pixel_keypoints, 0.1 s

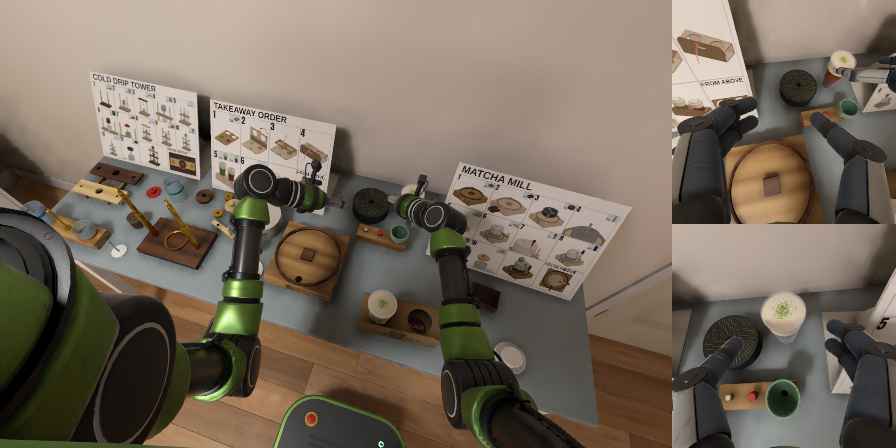R 221 -68 956, 22 -20 95, 96 24 -17, 91, tips 0 -55 145, 12 54 147, -12 54 147. L -20 -82 863, 39 -15 91, 85 44 -30, 57, tips 0 38 145, 12 -37 147, -12 -36 147. Base. Camera 910, 0 -56 -83

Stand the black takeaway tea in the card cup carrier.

R575471532555455529595469528t500500500i500500500m500500500 L470457501505462499478442502t500500500i500500500m500500500 B500500500
